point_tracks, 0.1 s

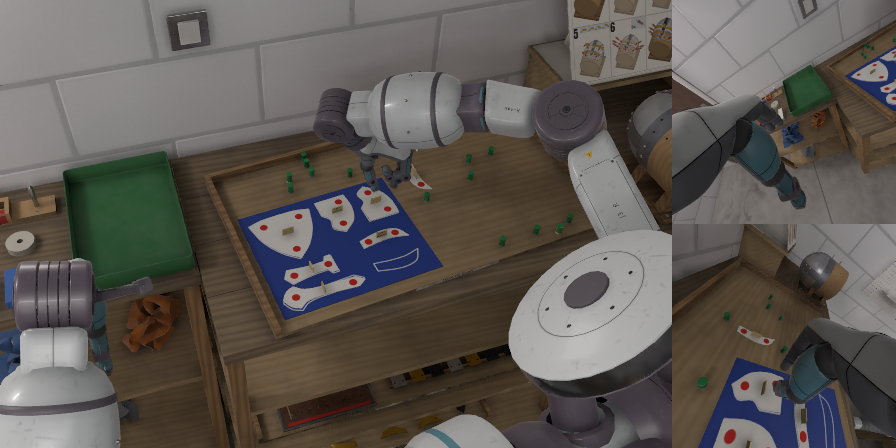R 109 -91 1661, -1 69 72, 98 -14 14, 10, tips 22 37 153, 23 79 155, 9 55 92. L -361 153 1106, -1 69 73, 45 65 -61, 119, tips 21 14 152, 30 -130 154, 6 -130 154. Base. Camera 1221, 1 -69 -72
0: (387.1, 140.3, 1.575)
1: (377.5, 182.8, 1.659)
2: (390.6, 181.0, 1.664)
3: (0.022, 0.037, 0.153)
4: (0.023, 0.079, 0.155)
5: (0.009, 0.055, 0.092)
10: (70.8, 274.8, 1.019)
11: (102.9, 362.6, 1.064)
12: (79.2, 293.3, 1.149)
13: (0.021, 0.014, 0.152)
14: (0.030, -0.130, 0.154)
15: (0.006, -0.130, 0.154)
base: (0.000, 0.000, 0.000)

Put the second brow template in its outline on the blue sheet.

0: (401.6, 128.1, 1.605)
1: (391.1, 170.3, 1.690)
2: (404.1, 168.5, 1.694)
4: (0.024, 0.080, 0.155)
5: (0.009, 0.054, 0.092)
10: (71.0, 274.8, 1.020)
11: (103.0, 362.6, 1.064)
12: (79.4, 293.5, 1.149)
